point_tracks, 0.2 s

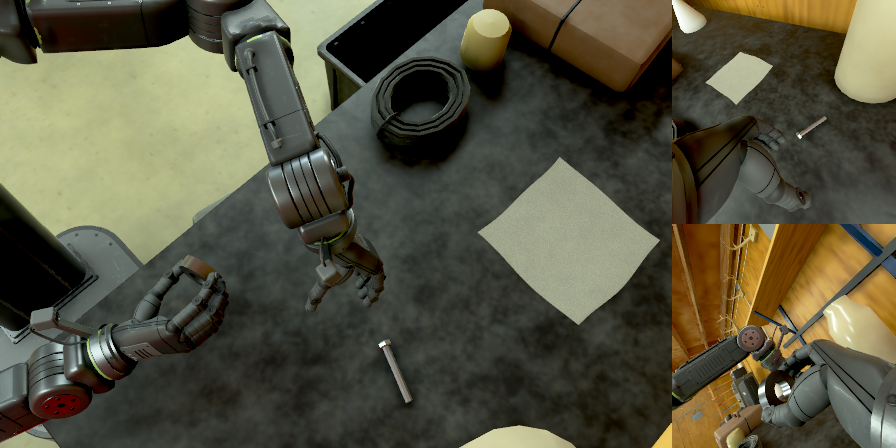R -161 62 752, 51 -78 35, 78 25 -58, 45, tips 12 8 104, 18 65 105, 3 66 106, -11 60 102, -23 61 91. L 6 96 810, -31 73 61, -87 5 -50, 66, tips 13 0 105, 18 -79 105, 3 -78 106, -10 -79 102, -23 -78 90. Camera 919, 0 -41 -91
0: (132.2, 364.7, 0.710)
1: (178.8, 267.8, 0.771)
2: (215.3, 284.5, 0.734)
3: (0.012, 0.008, 0.104)
4: (0.018, 0.065, 0.105)
5: (0.003, 0.066, 0.106)
6: (-0.011, 0.060, 0.102)
7: (-0.023, 0.061, 0.091)
10: (372.5, 230.2, 0.737)
11: (309.3, 303.4, 0.789)
12: (368.6, 296.0, 0.831)
13: (0.013, 0.000, 0.105)
14: (0.018, -0.079, 0.105)
15: (0.003, -0.078, 0.106)
16: (-0.010, -0.079, 0.102)
17: (-0.023, -0.078, 0.090)

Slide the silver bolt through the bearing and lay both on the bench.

0: (132.1, 364.6, 0.710)
1: (182.7, 269.5, 0.766)
2: (210.6, 282.3, 0.738)
3: (0.013, 0.034, 0.100)
4: (0.017, 0.053, 0.103)
5: (0.004, 0.056, 0.104)
6: (-0.010, 0.058, 0.101)
7: (-0.023, 0.060, 0.091)
10: (385.1, 274.4, 0.731)
11: (336.4, 331.6, 0.815)
12: (399.5, 317.4, 0.838)
14: (0.018, -0.078, 0.105)
15: (0.003, -0.078, 0.105)
17: (-0.024, -0.080, 0.090)
